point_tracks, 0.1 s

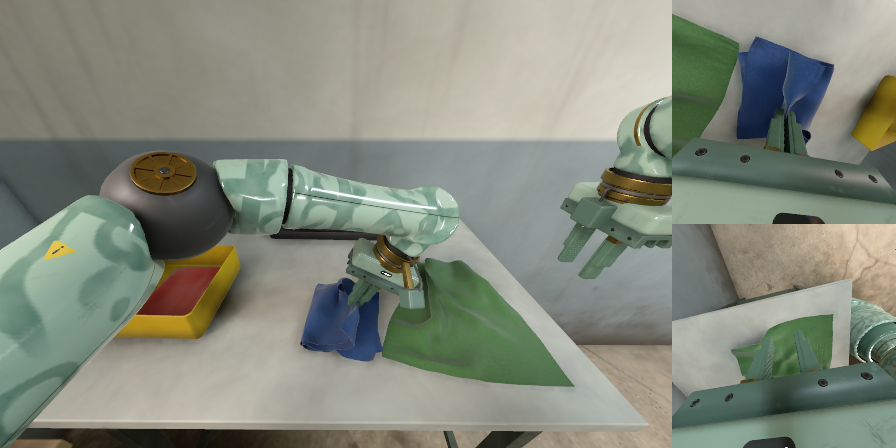R 401 65 370, 1 85 53, 0 53 -85, 29. L 38 145 427, -41 74 53, -90 -42 -11, 3. Base. Head 0 32. Camera 1243, 0 -85 -52
0: (626.9, 195.7, 0.307)
1: (564.7, 252.6, 0.391)
2: (592.2, 272.7, 0.349)
10: (388.9, 257.1, 0.364)
11: (349.6, 296.6, 0.426)
12: (360.5, 301.2, 0.428)
base: (0.000, 0.000, 0.000)
head: (0.000, 0.551)

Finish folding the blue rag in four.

0: (626.6, 195.8, 0.307)
1: (564.5, 252.6, 0.391)
2: (592.0, 272.8, 0.349)
10: (393.2, 264.5, 0.370)
11: (354.3, 302.5, 0.432)
12: (363.4, 306.4, 0.434)
head: (-0.002, 0.551)
